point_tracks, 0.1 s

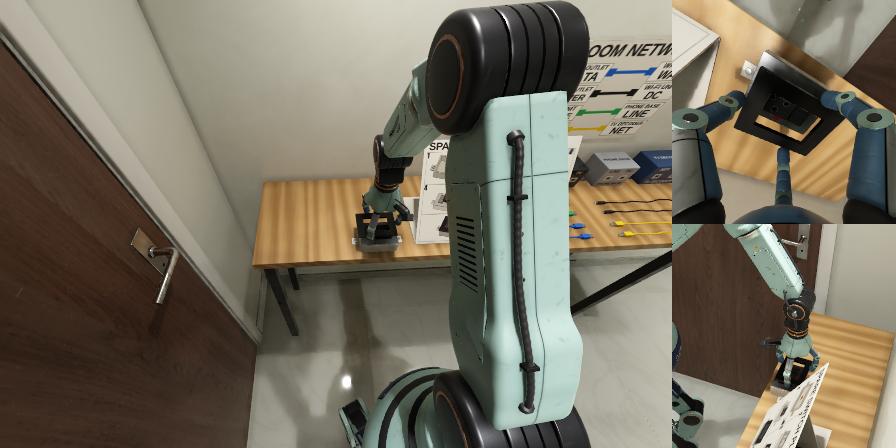R 122 -5 805, 0 61 79, -100 4 -3, 94, tips 0 -56 147, 48 27 146, -48 27 146. Base. Camera 712, 0 -61 -79
0: (383.3, 192.2, 0.710)
1: (397.3, 220.4, 0.807)
2: (357.8, 222.2, 0.803)
3: (0.000, -0.056, 0.147)
4: (0.048, 0.027, 0.146)
5: (-0.048, 0.027, 0.146)
base: (0.000, 0.000, 0.000)

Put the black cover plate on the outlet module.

0: (384.6, 193.6, 0.708)
1: (396.0, 221.9, 0.805)
2: (361.5, 223.4, 0.802)
3: (0.000, -0.052, 0.147)
4: (0.039, 0.024, 0.146)
5: (-0.039, 0.024, 0.146)
